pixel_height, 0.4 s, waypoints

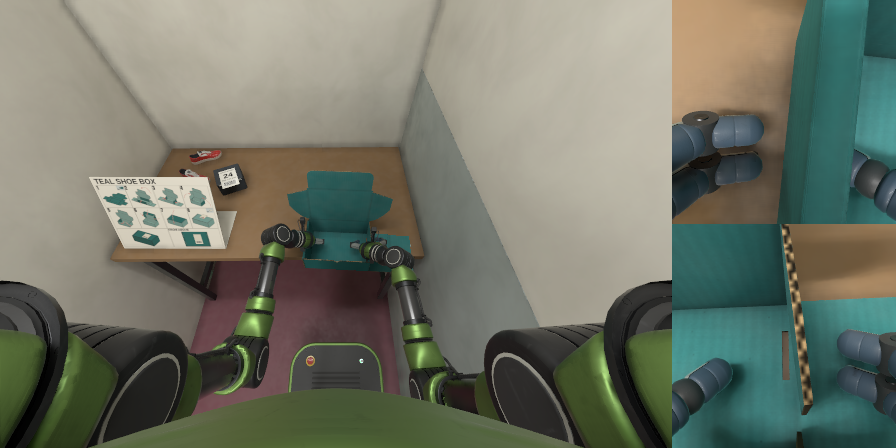R 129 831 450, 0 73 68, 100 0 0, 60, tips 0 -39 137, 12 38 139, -12 38 139. L -119 844 456, 1 91 42, 100 1 -3, 30, tips 0 28 130, 12 -19 131, -12 -19 131. Base. Head 0 57. Camera 857, 0 84 54, 100 0 0

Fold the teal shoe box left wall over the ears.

R366241023499500500499t500500500i500500500m500500500 L307240020501499501499t500498499i500500500m500501500 B500500500
